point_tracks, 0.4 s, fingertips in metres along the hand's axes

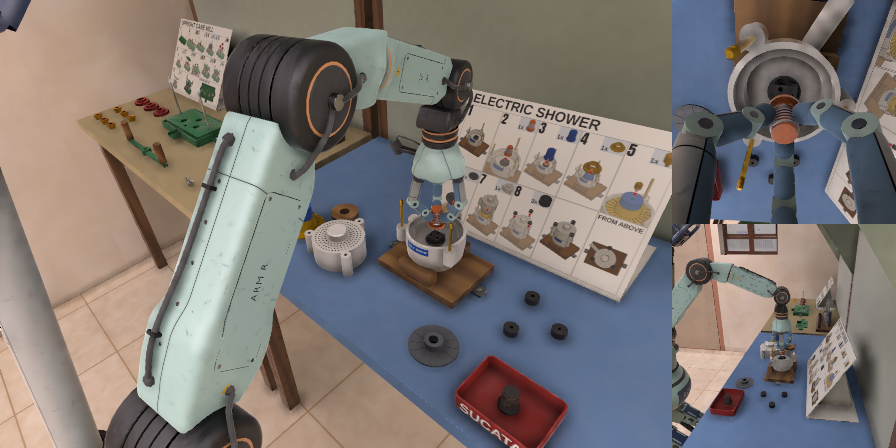R 190 -21 853, 10 79 60, 94 -27 19, 17, tips 0 -16 145, 15 8 146, -14 9 146. Camera 658, -11 -79 -60
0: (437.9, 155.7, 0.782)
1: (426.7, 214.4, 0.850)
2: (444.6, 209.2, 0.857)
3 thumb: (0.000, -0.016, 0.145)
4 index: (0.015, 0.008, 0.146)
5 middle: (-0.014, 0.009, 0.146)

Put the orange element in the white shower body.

0: (437.7, 159.3, 0.786)
1: (430.3, 216.3, 0.856)
2: (440.9, 213.2, 0.860)
3 thumb: (0.000, 0.002, 0.136)
4 index: (-0.009, -0.005, 0.130)
5 middle: (0.010, -0.005, 0.129)
